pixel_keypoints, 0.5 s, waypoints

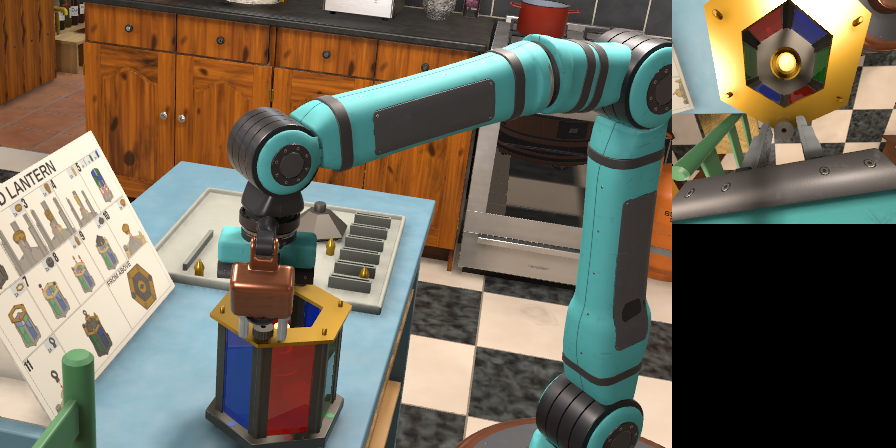R -88 124 1065, -8 91 40, 100 8 4, 35. Camera 731, 8 -91 -39

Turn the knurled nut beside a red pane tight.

R432516500417666478436636521
